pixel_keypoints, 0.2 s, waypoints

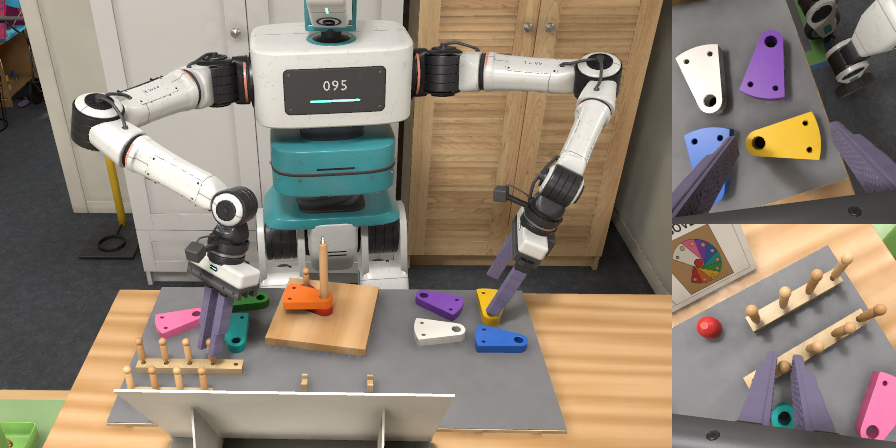R -221 213 1190, -21 94 28, -76 -34 55, 17. L 312 129 1330, -32 76 57, 20 -53 82, 108. Base. Camera 1681, -1 -85 -53

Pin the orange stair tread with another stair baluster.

R385586500378682504370674496 L685529500 B500500500
